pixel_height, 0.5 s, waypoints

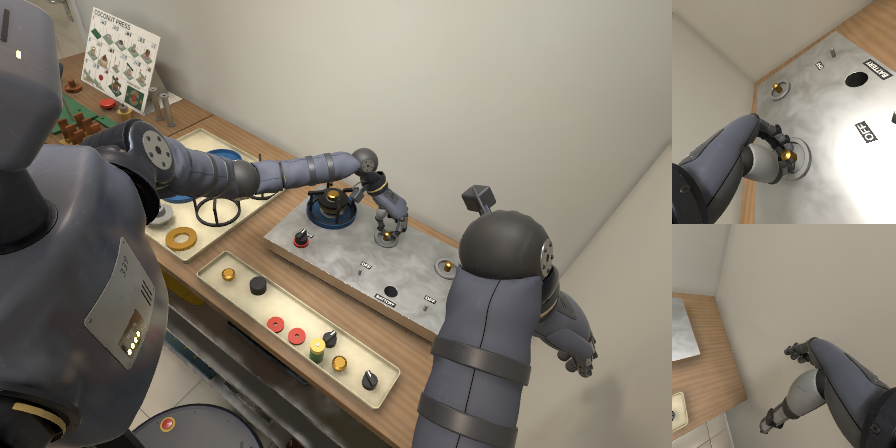R 270 439 243, 0 100 0, 100 0 6, 96, tips 15 -12 123, 21 106 124, 4 106 125, -13 107 122, -28 104 102. L 214 787 763, -1 100 0, -93 -1 36, 8, tips 15 -36 124, 24 -59 125, 6 -59 125, -10 -42 56, -22 -42 51. Base. Camera 871, 6 71 70, 100 -9 0

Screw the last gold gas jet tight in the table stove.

R518345432 L386232085499584500492t501484495i498507498m500508497r500500500l500500500 B500500500
